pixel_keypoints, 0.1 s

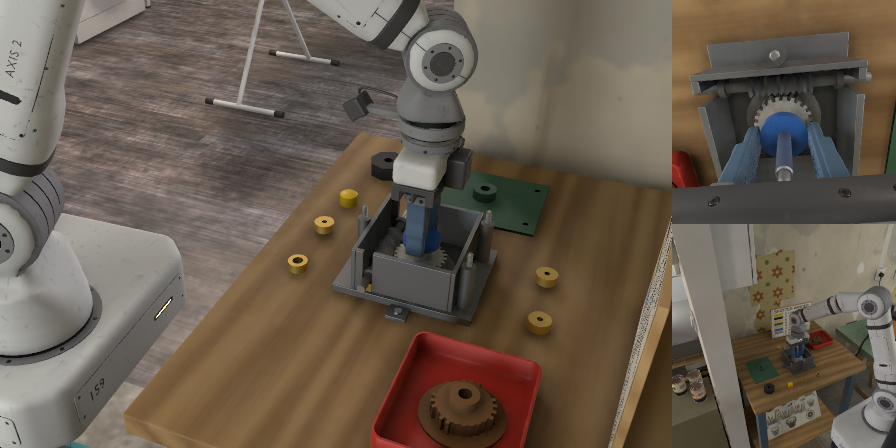R 100 11 858, 0 83 56, 38 -52 76, 43. Base. Camera 1412, 0 -83 -56

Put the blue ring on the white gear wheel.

R592384504577537509591501500 B500500500
